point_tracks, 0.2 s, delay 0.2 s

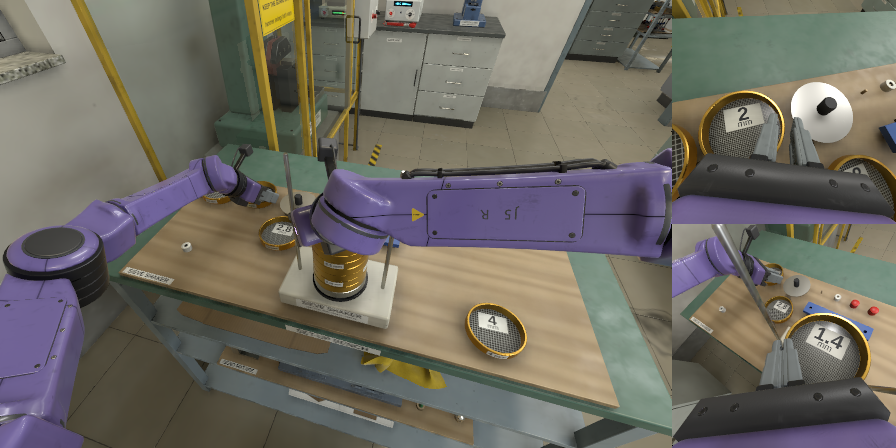R -39 0 509, -29 7 96, 91 -29 30, 3. L -186 -80 861, 46 14 88, 76 44 -47, 20. Base. Camera 1434, 0 -72 -69
0: (332.0, 217.2, 0.394)
1: (305.5, 225.2, 0.505)
2: (318.2, 221.3, 0.512)
10: (237.7, 184.1, 0.756)
11: (273.9, 197.6, 0.852)
12: (264.4, 191.8, 0.870)
base: (0.000, 0.000, 0.000)

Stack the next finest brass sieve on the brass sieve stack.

0: (331.9, 218.1, 0.395)
1: (300.6, 227.2, 0.504)
2: (322.8, 220.4, 0.516)
10: (237.9, 185.1, 0.756)
11: (271.5, 196.8, 0.858)
12: (266.7, 194.0, 0.867)
